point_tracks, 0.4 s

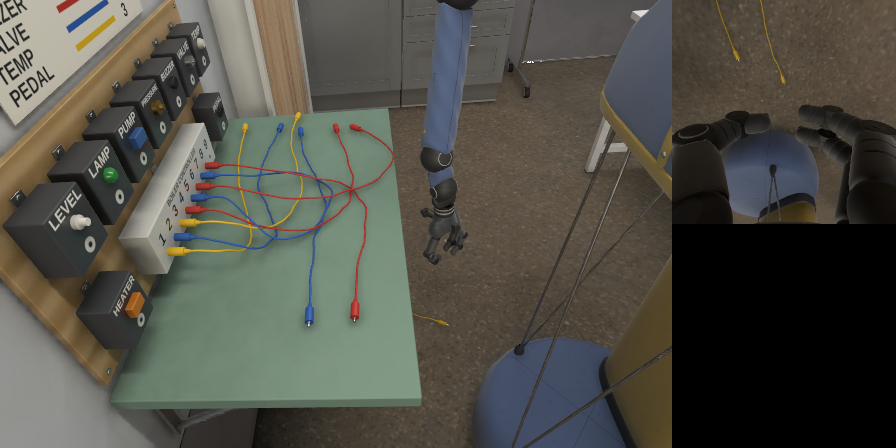R 350 102 1407, 16 77 61, 78 -48 41, 31, tips 0 -28 159, 15 25 160, -15 26 160. Base. Camera 1410, -9 -73 -67
0: (443.1, 225.9, 1.334)
1: (438.2, 258.6, 1.397)
2: (448.8, 250.5, 1.418)
3: (0.000, -0.028, 0.159)
4: (0.015, 0.025, 0.160)
5: (-0.015, 0.026, 0.160)
base: (0.000, 0.000, 0.000)

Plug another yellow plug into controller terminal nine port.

0: (441.8, 246.9, 1.380)
1: (439.2, 278.2, 1.440)
2: (445.6, 268.2, 1.470)
3: (0.000, -0.028, 0.160)
4: (0.015, 0.026, 0.160)
